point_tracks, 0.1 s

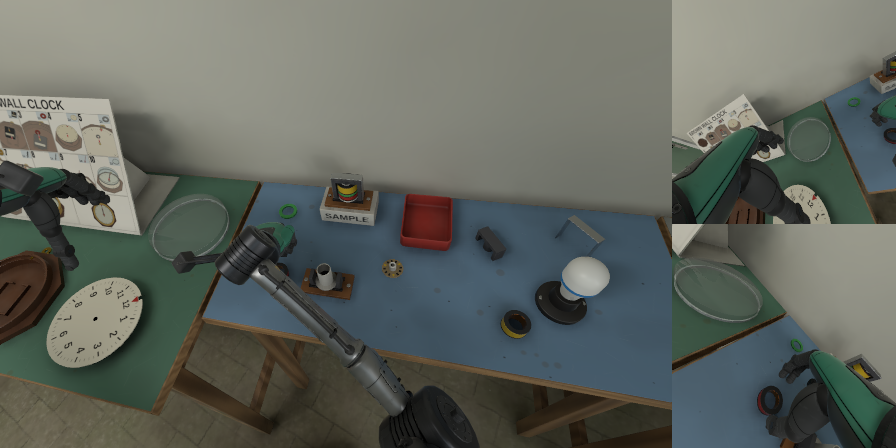R -121 78 683, 12 60 79, -8 -79 61, 55, tips 15 12 124, 24 82 126, 6 82 125, -10 40 66, -22 39 59. L -365 5 506, 10 61 79, 8 78 -62, 96, tips 15 12 123, 21 -106 124, 4 -106 125, -13 -107 122, -28 -104 102. Base. Camera 617, -10 -60 -79
0: (255.3, 226.5, 0.588)
1: (272.8, 279.7, 0.660)
2: (274.1, 247.1, 0.706)
3: (0.015, 0.012, 0.124)
4: (0.024, 0.082, 0.126)
5: (0.006, 0.082, 0.125)
6: (-0.010, 0.040, 0.066)
7: (-0.022, 0.039, 0.059)
10: (16.9, 165.5, 0.412)
11: (69.0, 260.2, 0.471)
12: (98.2, 197.1, 0.542)
13: (0.015, 0.012, 0.123)
14: (0.021, -0.106, 0.124)
15: (0.004, -0.106, 0.125)
16: (-0.013, -0.107, 0.122)
17: (-0.028, -0.104, 0.102)
base: (0.000, 0.000, 0.000)

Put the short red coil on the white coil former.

0: (256.1, 228.0, 0.592)
1: (273.4, 280.6, 0.664)
2: (274.6, 248.2, 0.709)
3: (0.015, 0.012, 0.125)
6: (-0.010, 0.040, 0.065)
10: (17.1, 165.6, 0.412)
11: (69.2, 260.2, 0.471)
12: (98.3, 197.1, 0.542)
